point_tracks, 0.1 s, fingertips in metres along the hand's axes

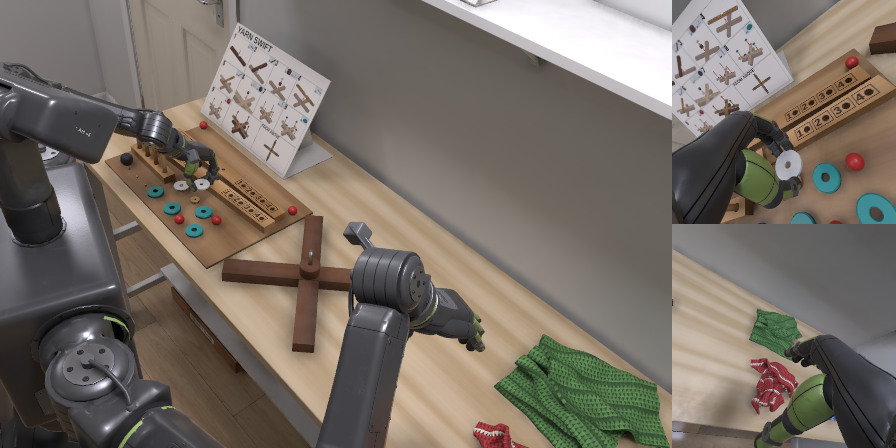R 125 168 808, -9 73 67, 89 -24 39, 96, tips 15 -12 123, 21 106 124, 4 106 125, -13 107 122, -28 104 102. L -336 -104 1450, -10 73 68, -63 48 -61, 31, tips 15 -23 124, 24 -69 125, 6 -70 125, -10 -41 57, -22 -41 51. Base. Camera 1023, 9 -73 -67
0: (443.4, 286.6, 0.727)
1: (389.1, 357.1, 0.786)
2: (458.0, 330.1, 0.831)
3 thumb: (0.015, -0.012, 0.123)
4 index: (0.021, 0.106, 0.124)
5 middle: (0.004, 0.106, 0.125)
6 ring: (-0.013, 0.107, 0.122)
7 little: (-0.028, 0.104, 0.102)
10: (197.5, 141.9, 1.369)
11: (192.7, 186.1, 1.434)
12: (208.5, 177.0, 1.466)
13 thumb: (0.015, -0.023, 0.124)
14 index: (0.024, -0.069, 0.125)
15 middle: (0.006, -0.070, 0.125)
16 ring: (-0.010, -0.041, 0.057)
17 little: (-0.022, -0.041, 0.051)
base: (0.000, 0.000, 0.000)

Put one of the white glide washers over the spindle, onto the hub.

0: (443.8, 286.7, 0.728)
1: (389.4, 357.2, 0.786)
2: (458.2, 330.2, 0.831)
10: (210.6, 140.9, 1.334)
11: (207.1, 184.5, 1.405)
12: (218.9, 178.5, 1.426)
13 thumb: (0.016, -0.037, 0.121)
14 index: (0.023, -0.062, 0.124)
15 middle: (0.006, -0.063, 0.123)
16 ring: (-0.011, -0.042, 0.056)
17 little: (-0.022, -0.042, 0.050)
